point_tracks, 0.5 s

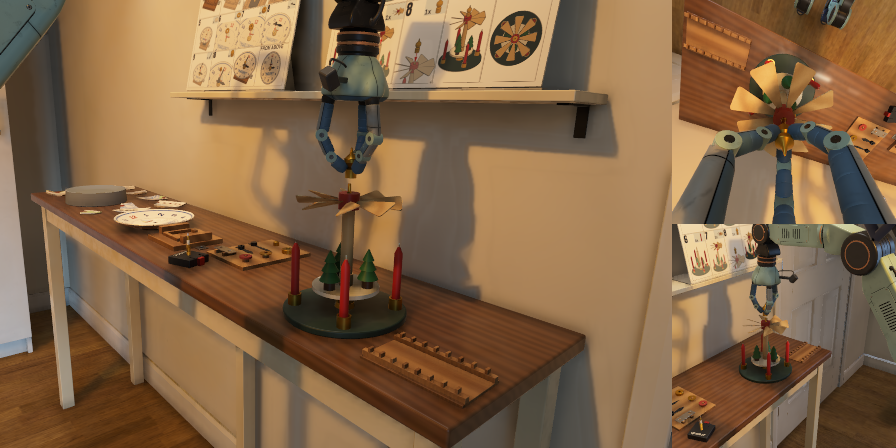R 23 -88 730, -5 97 25, -58 -23 78, 10, tips 0 -13 145, 12 6 145, -11 6 146. Base. Camera 305, 4 -97 -22
0: (355.2, 77.0, 0.700)
1: (357.1, 163.8, 0.718)
2: (344.5, 161.1, 0.741)
3: (0.000, -0.013, 0.145)
4: (0.012, 0.006, 0.145)
5: (-0.011, 0.006, 0.146)
base: (0.000, 0.000, 0.000)

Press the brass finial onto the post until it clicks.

0: (354.8, 80.5, 0.700)
1: (354.4, 166.8, 0.721)
2: (346.1, 165.0, 0.737)
3: (0.000, -0.008, 0.143)
4: (0.004, 0.001, 0.140)
5: (-0.001, 0.002, 0.141)
